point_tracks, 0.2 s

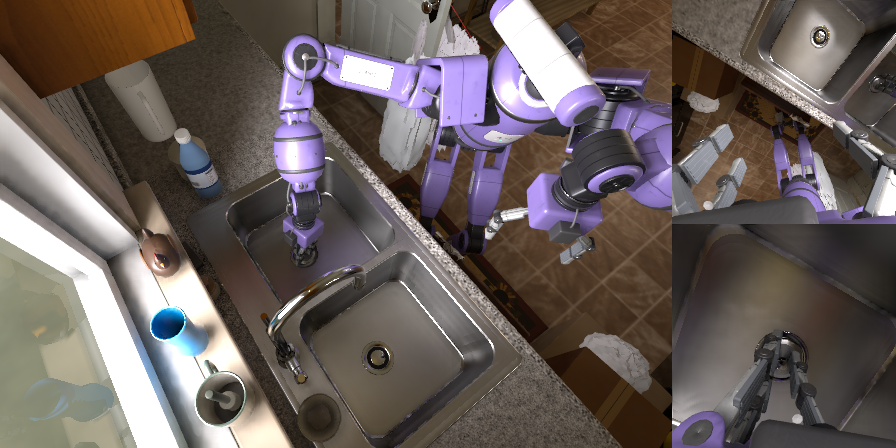R -107 85 1169, -12 57 81, -76 -58 30, 17. L 366 32 731, -1 48 88, -98 -16 7, 128. Camera 1108, 1 -48 -88
0: (302.1, 228.8, 1.072)
1: (304.8, 254.2, 1.164)
2: (296.0, 247.0, 1.175)
10: (556.4, 208.1, 0.625)
11: (484.9, 233.5, 0.736)
12: (562.9, 246.0, 0.725)

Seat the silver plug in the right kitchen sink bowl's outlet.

0: (302.0, 229.0, 1.071)
1: (307.4, 256.5, 1.159)
2: (293.3, 245.0, 1.177)
